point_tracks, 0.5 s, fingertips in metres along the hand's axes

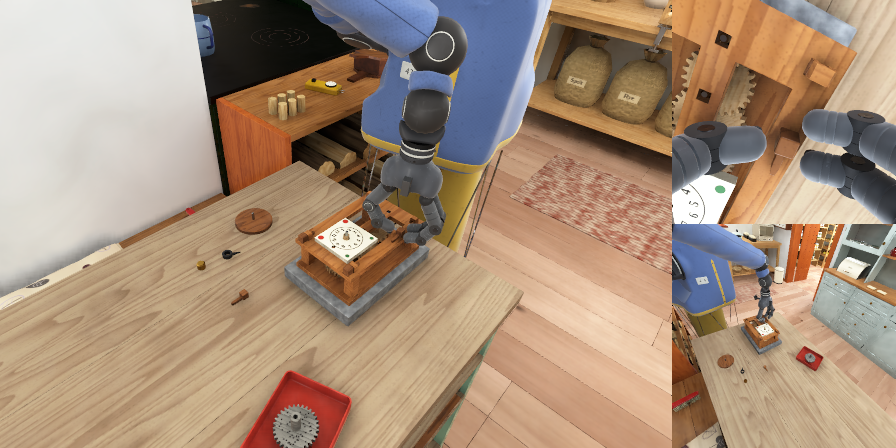R 128 19 867, -7 78 62, 93 28 -25, 22, tips 0 -23 159, 15 21 160, -15 22 160. Base. Camera 687, 4 -76 -65
0: (409.0, 182.3, 0.793)
1: (388.2, 229.2, 0.873)
2: (408.4, 235.3, 0.862)
3 thumb: (0.000, -0.023, 0.159)
4 index: (0.015, 0.021, 0.160)
5 middle: (-0.015, 0.022, 0.160)
base: (0.000, 0.000, 0.000)

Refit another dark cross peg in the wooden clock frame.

0: (409.5, 180.5, 0.791)
1: (390.2, 226.4, 0.875)
2: (410.6, 232.1, 0.864)
3 thumb: (0.000, -0.024, 0.159)
4 index: (0.015, 0.020, 0.160)
